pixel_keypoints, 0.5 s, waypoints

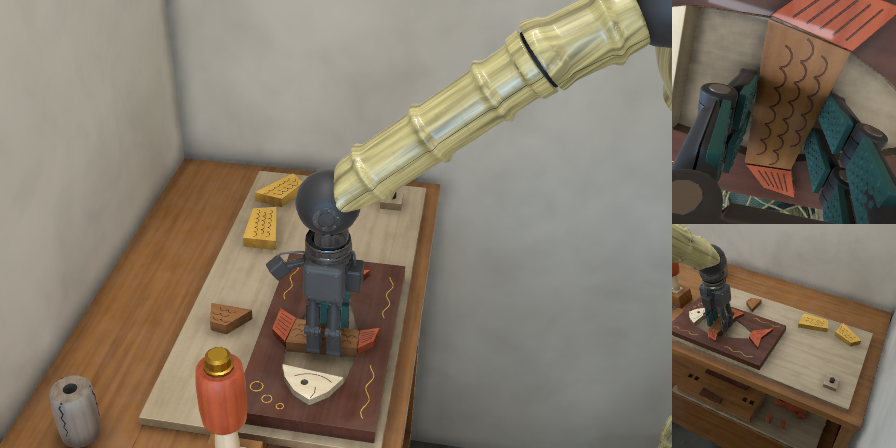R -12 158 1226, -1 81 58, 20 -57 80, 47. Base. Camera 906, 0 -81 -58

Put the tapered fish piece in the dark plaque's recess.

R491562499485684494497628504 B500500500
